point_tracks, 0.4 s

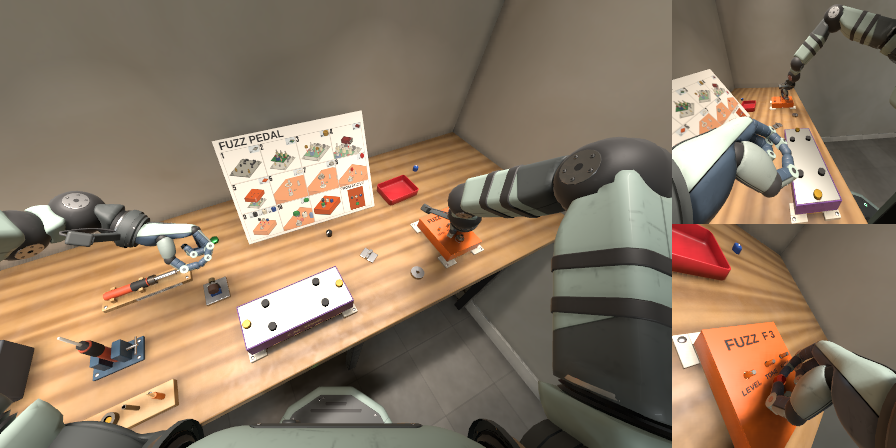R 343 23 746, 1 62 79, 71 -56 43, 3, tips 15 27 90, 15 48 92, 5 38 53, -8 36 47. L -242 79 465, 51 84 17, -75 53 -40, 0, tips 14 -33 90, 17 -42 92, 6 -37 57, -8 -35 51. Base. Head 0 52. Camera 646, 0 -62 -79
0: (469.4, 203.0, 0.651)
1: (450.7, 233.3, 0.741)
2: (454.8, 228.7, 0.751)
3: (0.015, 0.027, 0.090)
4: (0.015, 0.048, 0.092)
5: (0.005, 0.038, 0.053)
6: (-0.008, 0.036, 0.047)
10: (160.7, 210.1, 0.444)
11: (196.7, 269.8, 0.461)
12: (207.2, 263.2, 0.469)
13: (0.014, -0.033, 0.090)
14: (0.017, -0.042, 0.092)
15: (0.006, -0.037, 0.057)
16: (-0.008, -0.035, 0.051)
base: (0.000, 0.000, 0.000)
head: (-0.001, 0.900)

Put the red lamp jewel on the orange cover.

0: (468.9, 204.0, 0.654)
1: (450.6, 233.6, 0.744)
2: (454.1, 229.7, 0.753)
3: (0.016, 0.032, 0.088)
4: (0.016, 0.044, 0.089)
10: (160.6, 210.2, 0.444)
11: (196.6, 269.9, 0.461)
12: (207.1, 263.3, 0.469)
13: (0.014, -0.035, 0.090)
14: (0.016, -0.040, 0.090)
15: (0.005, -0.037, 0.057)
head: (-0.002, 0.899)
